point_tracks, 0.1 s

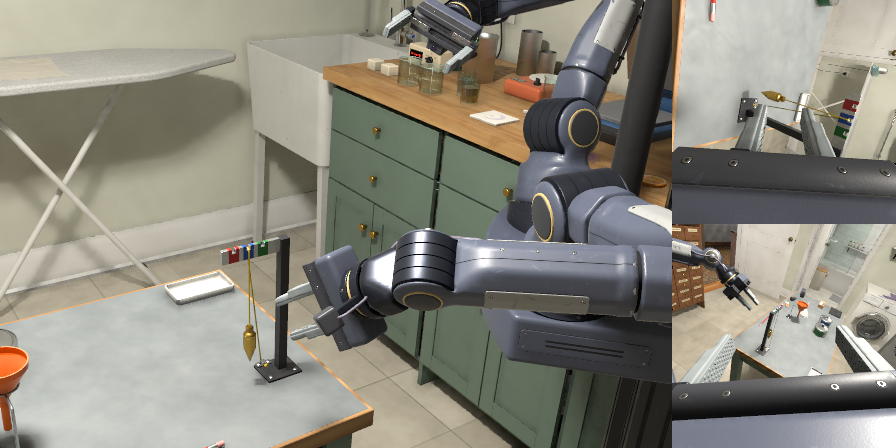R 138 -292 1298, -55 52 -65, -80 -55 24, 110. L -53 116 990, -67 30 68, -40 -92 1, 36. Camera 689, 5 -91 -41
0: (451.4, 21.6, 1.377)
1: (451.2, 66.5, 1.283)
2: (386.5, 27.5, 1.314)
10: (358.5, 292.1, 0.908)
11: (284.3, 294.4, 0.990)
12: (302.1, 335.1, 0.990)

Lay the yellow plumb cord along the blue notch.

done
